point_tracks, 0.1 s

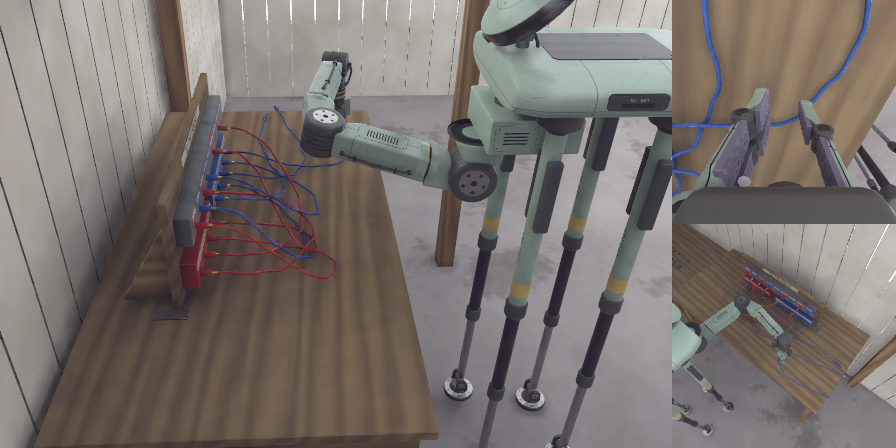R -9 -249 1952, -3 80 60, 96 -14 23, 30. Base. Camera 938, 1 -83 -56
0: (333.1, 103.8, 1.880)
1: (324.0, 141.1, 1.946)
2: (340.1, 139.3, 1.957)
base: (0.000, 0.000, 0.000)

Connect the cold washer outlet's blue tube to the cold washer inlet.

0: (333.1, 103.7, 1.880)
1: (324.0, 141.0, 1.946)
2: (340.1, 139.2, 1.957)
base: (-0.001, -0.027, 0.000)
